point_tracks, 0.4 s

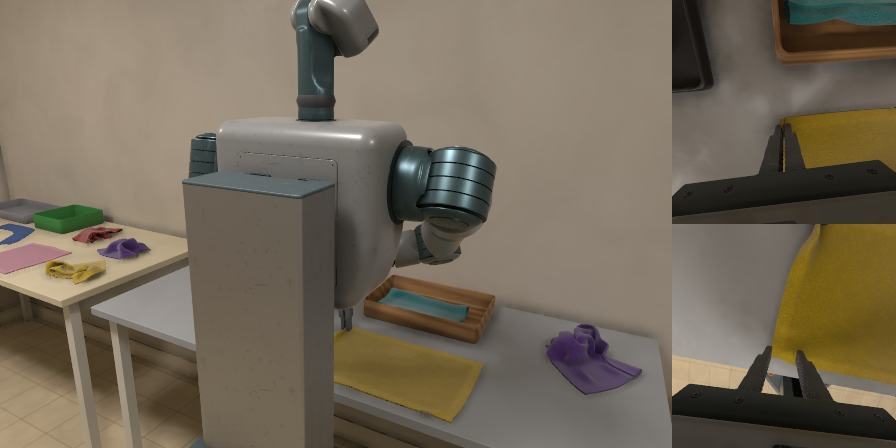R -85 351 1286, 0 96 28, 90 12 -41, 44. L 33 313 1478, 7 97 24, 90 4 -43, 4. Base. Camera 1532, 1 -96 -28
0: (302.3, 313.8, 1.253)
1: (292.7, 352.0, 1.299)
2: (313.9, 357.6, 1.273)
10: (343.2, 288.5, 1.449)
11: (349.4, 325.7, 1.473)
12: (342.1, 324.6, 1.483)
base: (0.000, 0.000, 0.000)

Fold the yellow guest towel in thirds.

0: (303.9, 318.9, 1.258)
1: (294.3, 356.8, 1.304)
2: (315.5, 362.4, 1.277)
10: (343.1, 289.2, 1.449)
11: (348.5, 326.2, 1.475)
12: (342.5, 325.3, 1.483)
